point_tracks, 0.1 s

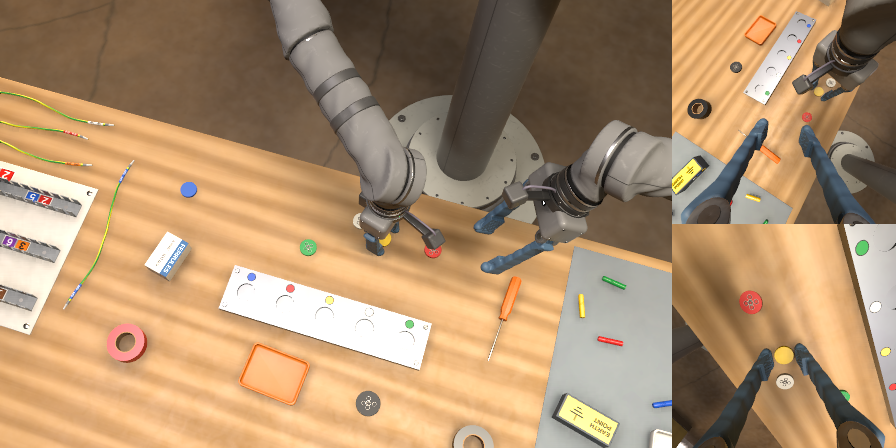R 82 21 1205, 1 36 93, -55 78 -29, 34. L 231 32 1027, -45 43 78, -7 -89 46, 50. Camera 1147, -1 -36 -93
0: (386.1, 208.8, 1.093)
1: (390.2, 222.8, 1.213)
2: (373.6, 247.0, 1.197)
10: (545.9, 208.3, 0.934)
11: (486.3, 223.9, 1.043)
12: (494.2, 266.1, 1.011)

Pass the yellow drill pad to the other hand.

0: (386.3, 209.0, 1.094)
1: (389.1, 225.0, 1.212)
2: (375.1, 245.3, 1.199)
10: (546.1, 208.2, 0.934)
11: (486.4, 223.8, 1.043)
12: (494.3, 266.0, 1.011)
